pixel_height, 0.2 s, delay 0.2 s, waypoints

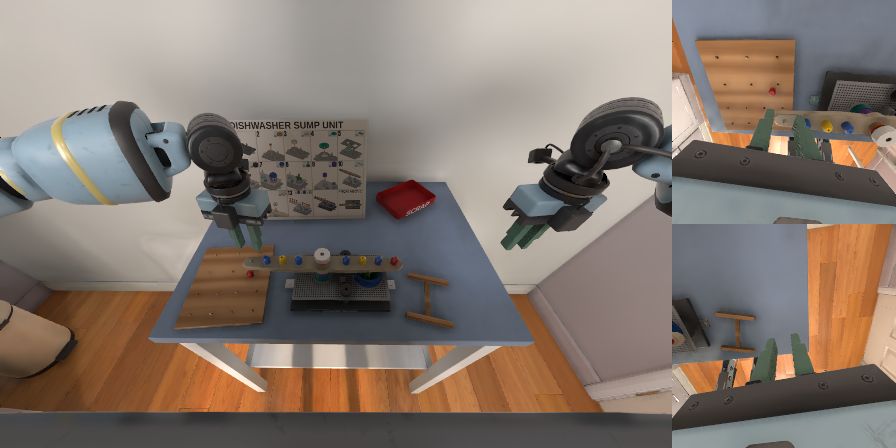R 342 329 271, 0 100 0, 99 0 11, 21. L -181 362 295, -2 100 -9, 99 0 -17, 28. Base. Head 0 46. Camera 491, 0 72 69, 100 0 0

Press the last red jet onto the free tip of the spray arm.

R515241161501500501500 L244249087472485504500 B501500499 E497495
